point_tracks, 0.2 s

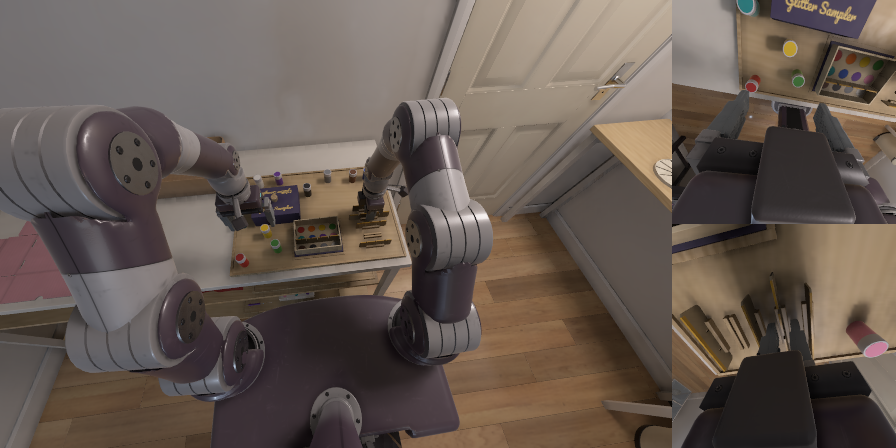R 115 -35 848, 0 51 86, -12 -85 50, 19. L -224 -4 659, 0 52 86, 99 -12 7, 94. Base. Camera 745, 0 -51 -86
0: (372.9, 191.4, 0.744)
1: (369.4, 217.7, 0.838)
2: (367.2, 208.2, 0.858)
10: (236.0, 193.9, 0.556)
11: (272.9, 219.1, 0.663)
12: (229.7, 224.0, 0.655)
base: (0.000, 0.000, 0.000)

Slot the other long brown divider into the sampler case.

0: (372.8, 192.1, 0.748)
1: (369.2, 218.3, 0.841)
2: (367.1, 208.8, 0.861)
10: (236.0, 194.1, 0.555)
11: (272.9, 219.3, 0.662)
12: (229.7, 224.2, 0.654)
